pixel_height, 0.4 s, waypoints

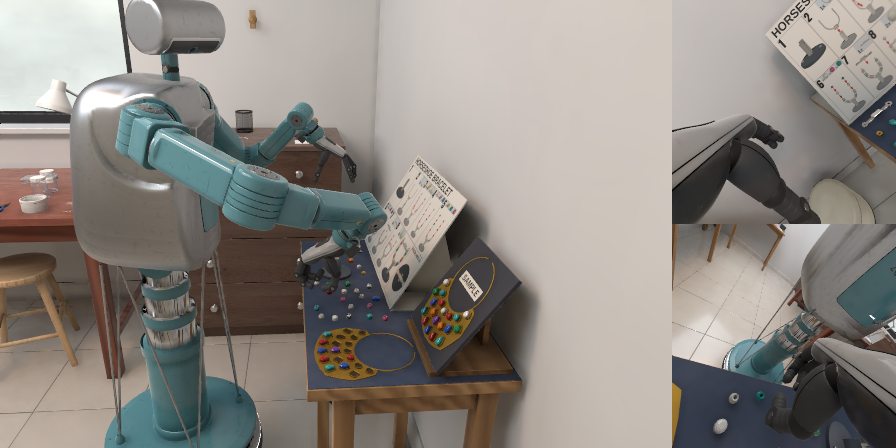R -33 538 970, 1 100 -1, -93 1 37, 8, tips 18 31 106, 18 64 108, 6 43 74. L 1 423 1495, 0 100 0, -100 0 -8, 96, tips 15 12 123, 21 -106 124, 4 -106 125. Base. Camera 581, 1 36 93, 100 -2 0

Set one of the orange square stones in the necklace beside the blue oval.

R313267043501565500500t500500499i500499500m500500500 L333178158
